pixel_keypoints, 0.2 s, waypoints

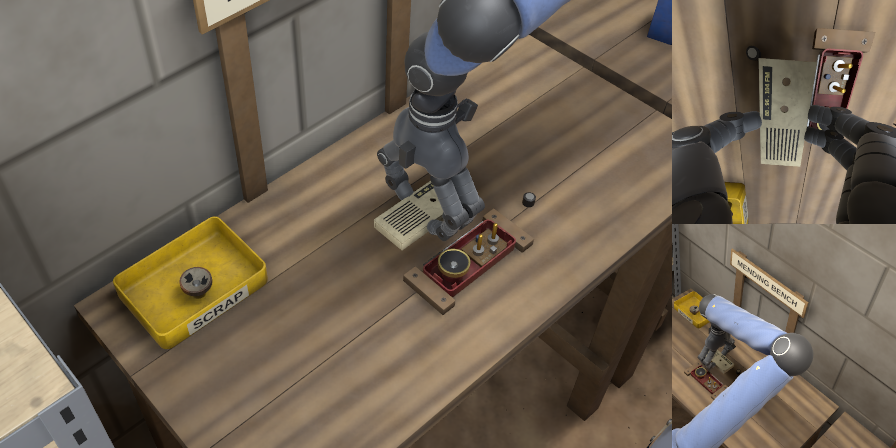R 125 -22 1194, 2 64 77, 65 57 -50, 51, tips 0 -38 167, 15 36 164, -15 36 164. Base. Camera 1820, -3 -65 -76

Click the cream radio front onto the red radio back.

R628413482606484481635519486t500531485i500477491m500477491 B500500500
